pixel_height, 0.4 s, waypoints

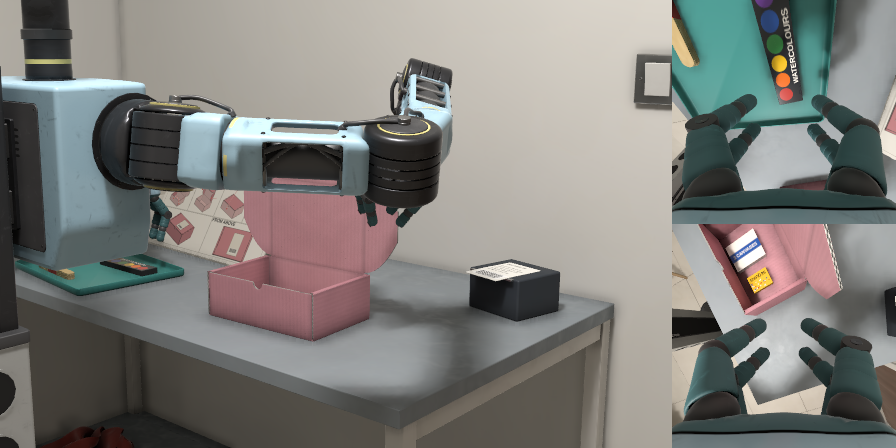R 75 273 1425, -26 92 30, 89 11 43, 35, tips 19 -26 131, 19 25 131, -19 25 131, -19 -25 131. L -401 401 1830, 1 100 -1, 82 0 58, 56, tips 19 36 131, 19 -36 131, -19 -36 131, -19 36 131. Base. Camera 485, 0 20 98, 100 0 0

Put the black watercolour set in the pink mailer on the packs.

R382211212500500500501t500500500i500500500m500500501r500500501 L127235075501474501501t500500500i500500500m500501500r500500500 B500500500
